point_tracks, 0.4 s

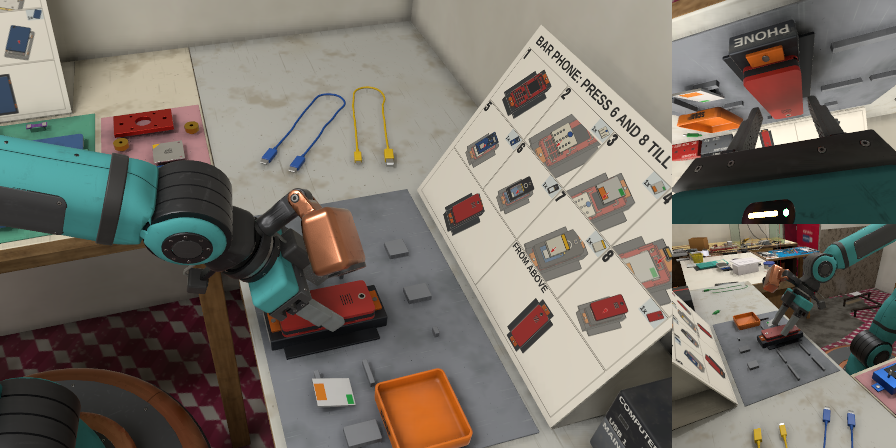R -14 91 772, 59 46 67, -27 -67 69, 64. Camera 649, 1 -72 -69
0: (257.9, 255.9, 0.691)
1: (332.3, 323.5, 0.742)
2: (315.0, 272.1, 0.801)

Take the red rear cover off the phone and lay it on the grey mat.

0: (257.3, 256.6, 0.691)
1: (329.2, 316.3, 0.750)
2: (316.7, 278.7, 0.792)
